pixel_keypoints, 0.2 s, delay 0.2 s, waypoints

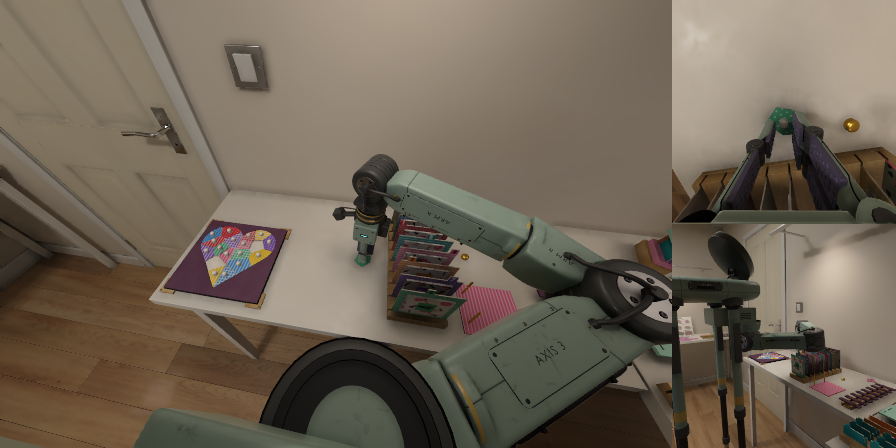R 76 77 605, 0 67 74, 34 -70 63, 22. Base. Head 10 48. Camera 539, 0 -67 -74

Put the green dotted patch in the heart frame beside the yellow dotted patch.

R530502518 B500501500
